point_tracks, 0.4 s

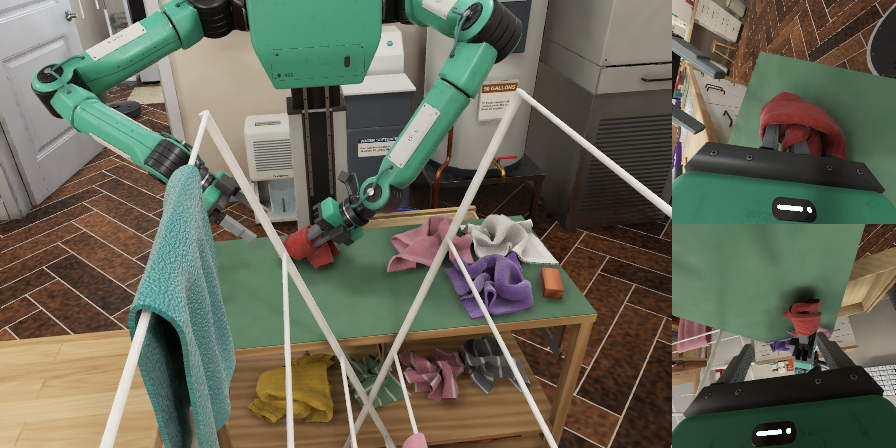R -166 -2 1110, 78 57 25, 12 -52 84, 93. L -69 42 1178, -77 48 41, 62 46 64, 13. Base. Camera 1531, -4 -85 -53
0: (205.8, 187.6, 1.081)
1: (247.6, 236.8, 1.063)
2: (261.1, 208.2, 1.158)
10: (346.5, 215.3, 1.129)
11: (308.5, 245.4, 1.188)
12: (298.6, 238.9, 1.167)
base: (0.000, 0.000, 0.000)

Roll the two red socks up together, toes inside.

0: (230.9, 189.8, 1.118)
1: (266.3, 242.4, 1.108)
2: (277.8, 214.4, 1.203)
10: (346.5, 215.3, 1.129)
11: (308.5, 245.4, 1.188)
12: (298.6, 238.8, 1.167)
